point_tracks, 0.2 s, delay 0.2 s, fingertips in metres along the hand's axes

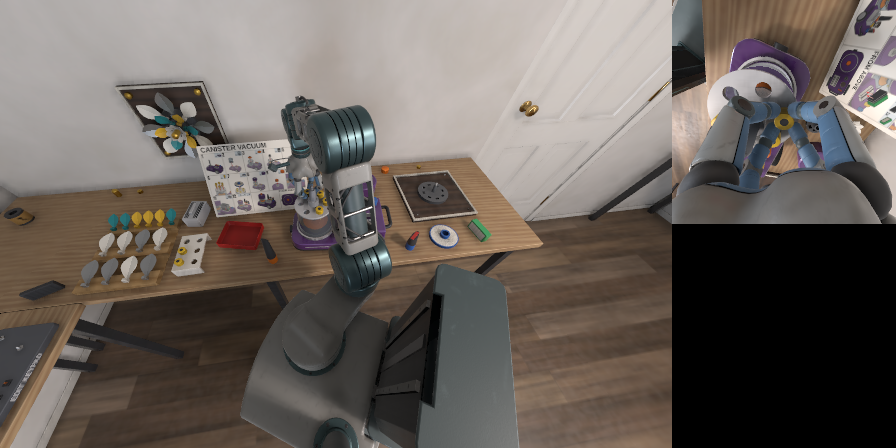R -105 -120 813, 0 62 79, 36 -74 57, 22, tips 0 -20 158, 20 0 158, 0 22 157, -21 0 158. Base. Head -69 52. Camera 778, 0 -62 -79
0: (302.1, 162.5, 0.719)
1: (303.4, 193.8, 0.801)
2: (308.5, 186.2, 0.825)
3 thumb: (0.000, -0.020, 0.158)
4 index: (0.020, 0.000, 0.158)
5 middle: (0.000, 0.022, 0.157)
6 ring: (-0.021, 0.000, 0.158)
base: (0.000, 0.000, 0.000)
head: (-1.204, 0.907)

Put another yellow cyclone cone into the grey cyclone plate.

0: (302.2, 162.5, 0.719)
1: (302.6, 195.0, 0.797)
2: (309.2, 185.0, 0.829)
3 thumb: (0.000, -0.027, 0.157)
4 index: (0.027, 0.000, 0.158)
5 middle: (0.000, 0.027, 0.158)
6 ring: (-0.026, 0.000, 0.158)
